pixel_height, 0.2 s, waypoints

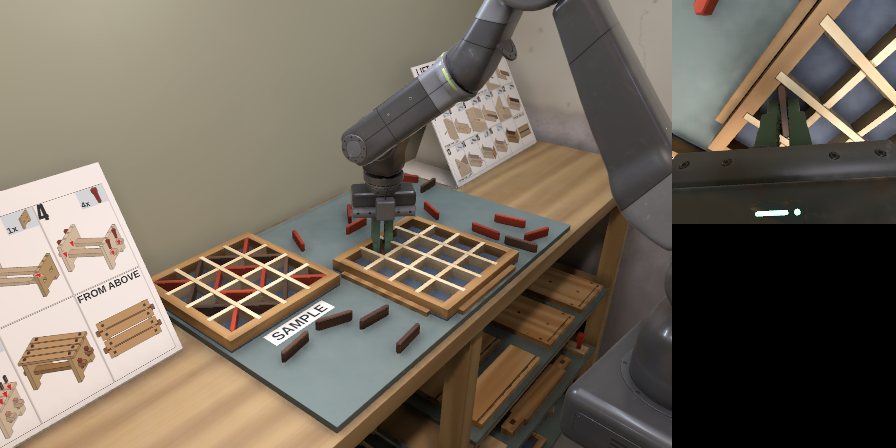R 78 542 961, 0 100 1, 100 0 6, 8. Base. Camera 575, -1 46 89, 100 1 0

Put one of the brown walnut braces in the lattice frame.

R381246033500500500513
